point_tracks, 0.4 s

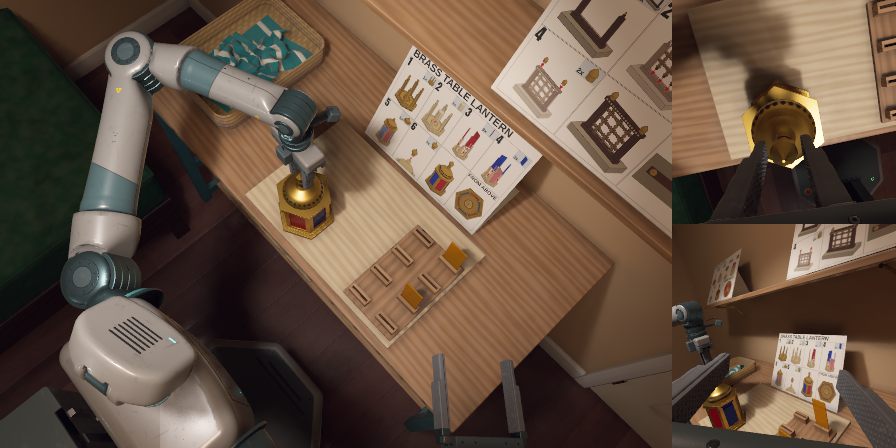R 238 244 945, 0 -90 43, 93 16 33, 128. L -79 -111 1258, 0 37 93, 62 73 -29, 40. Base. Camera 2166, 0 -37 -93
0: (480.8, 438.2, 0.893)
1: (435.5, 360.7, 0.921)
2: (508.0, 366.9, 0.969)
10: (297.3, 149.1, 1.146)
11: (308.5, 184.3, 1.249)
12: (292.8, 165.8, 1.267)
base: (0.000, 0.000, 0.000)

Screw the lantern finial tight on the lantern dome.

0: (480.8, 438.3, 0.893)
1: (435.5, 360.8, 0.920)
2: (508.0, 366.9, 0.969)
10: (297.0, 149.4, 1.147)
11: (305.8, 181.5, 1.252)
12: (294.7, 169.1, 1.264)
